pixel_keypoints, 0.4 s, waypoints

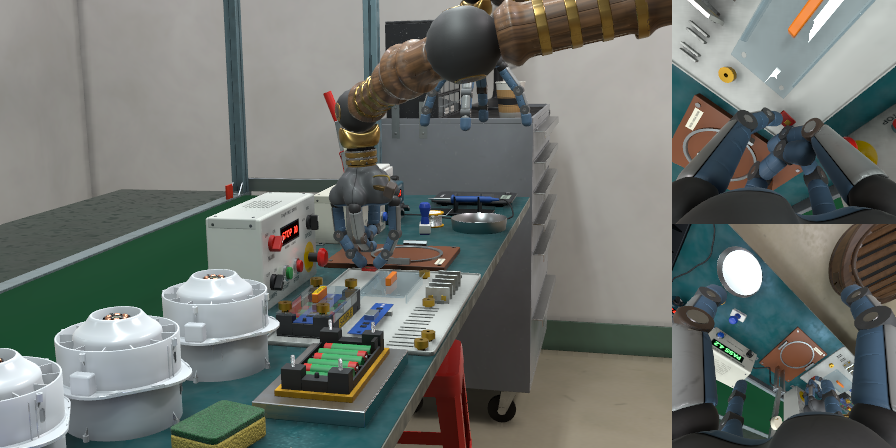R 299 -226 1978, 3 98 18, -32 18 -93, 195, tips 0 -110 179, 109 0 179, 0 109 179, -109 0 179. L 64 66 1744, 9 98 18, -35 20 -91, 0, tips 0 -17 150, 16 0 180, 0 25 111, -15 -1 179. Base. Camera 426, -3 -98 -18

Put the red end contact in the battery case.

R637258500t500500500m500500500r500500500 L527464500531558500534554500t500499503i497501498m500501501r501501500 B500500500
